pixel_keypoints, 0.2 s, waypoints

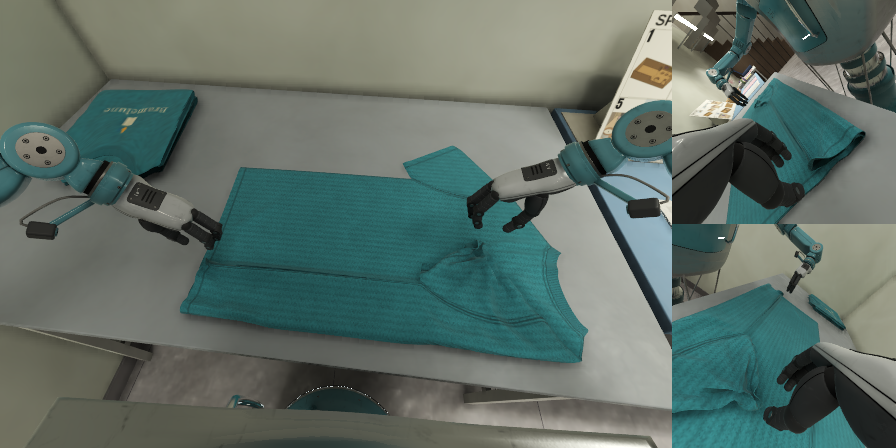R 287 -1 507, -1 63 78, -97 -20 16, 35, tips 15 22 124, 21 72 125, 4 72 125. L -251 29 498, 8 51 86, -99 -6 12, 35, tips 15 -22 124, 21 -72 125, 4 -72 125. Base. Head 3 56. Camera 494, 0 -56 -83

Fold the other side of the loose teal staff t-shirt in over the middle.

R691410511671488516637478517t500500500i500500500m500500500 L323451517350507515378511516t500500501i500500500m500499500 B500500500 E501500
